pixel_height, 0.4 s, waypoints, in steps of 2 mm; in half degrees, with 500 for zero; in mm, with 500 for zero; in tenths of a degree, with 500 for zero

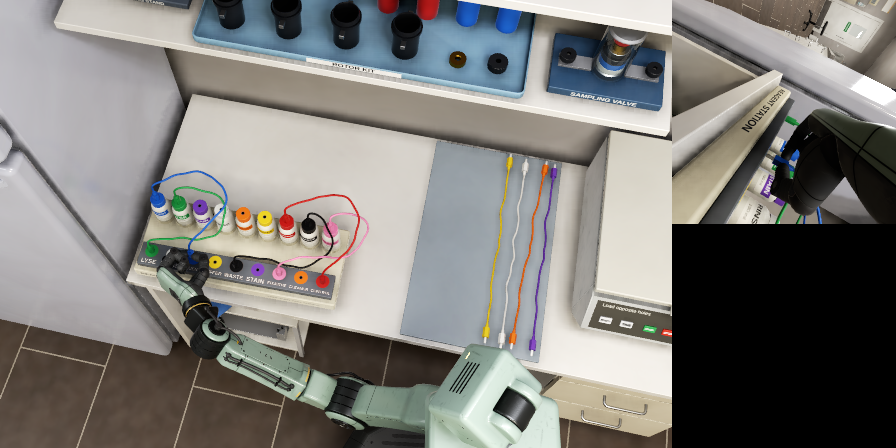R -376 1688 690, 20 23 95, -98 4 20, 0, tips 24 41 129, 25 67 131, 8 54 75, -14 52 67. Base. Camera 2530, -2 91 41, 100 2 0

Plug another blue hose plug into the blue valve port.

R190249422500500500500t502525486i506474479m500500500r500500500 B500500500
